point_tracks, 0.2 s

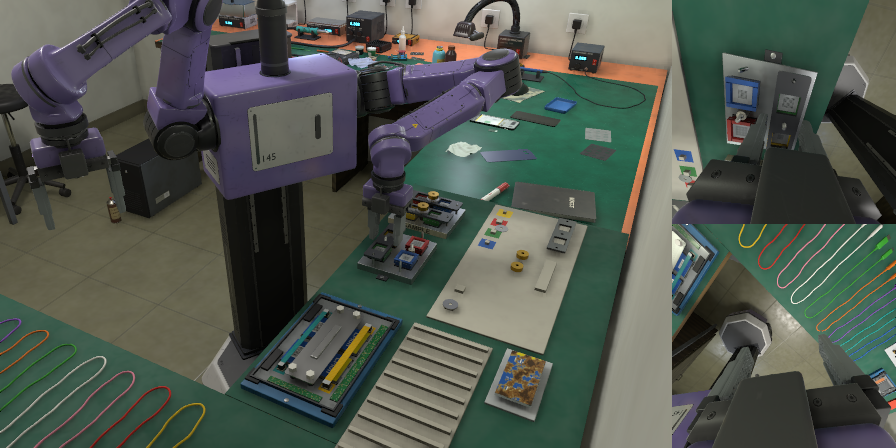R -390 -21 934, 1 85 53, -88 26 -40, 94. L 109 24 1302, 1 85 53, -88 -24 41, 46. Base. Camera 1563, -1 -85 -53
0: (65.2, 138.6, 0.870)
1: (121.7, 200.9, 0.956)
2: (44.9, 219.0, 0.911)
10: (387.0, 185.2, 1.238)
11: (371.2, 230.2, 1.315)
12: (399.2, 237.8, 1.288)
base: (0.000, 0.000, 0.000)

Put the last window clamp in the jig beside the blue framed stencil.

0: (65.2, 138.5, 0.870)
1: (121.7, 200.8, 0.956)
2: (44.9, 218.9, 0.911)
10: (403.1, 172.0, 1.226)
11: (385.5, 217.9, 1.304)
12: (415.3, 225.7, 1.276)
